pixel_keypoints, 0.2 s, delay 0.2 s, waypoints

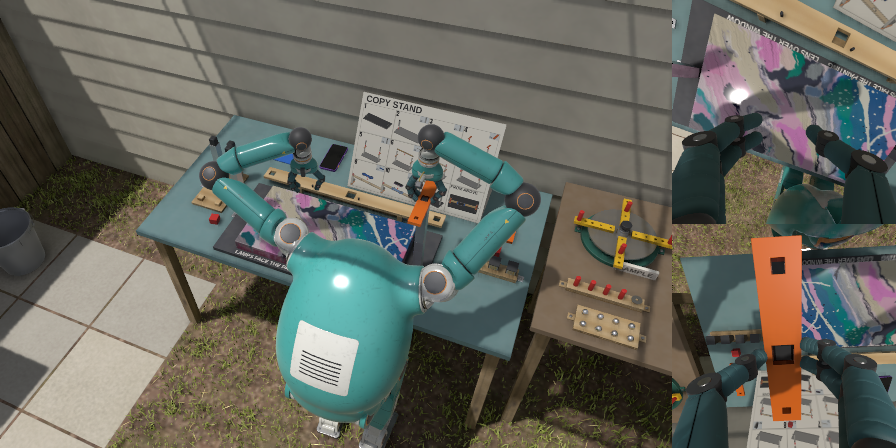R 270 -82 1740, 5 66 75, -92 -27 29, 34, tips 0 -27 145, 12 24 146, -12 24 146. L -99 -128 1970, 5 58 81, 100 2 -7, 48, tips 0 33 145, 12 -32 146, -12 -32 146. Base. Camera 2346, -4 -66 -75

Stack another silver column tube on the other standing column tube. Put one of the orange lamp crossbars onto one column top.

R590420506594465507581460505t500527490i500479493m500480493 L467408500479443500462443500t500500500i500501500m500501500 B500500500
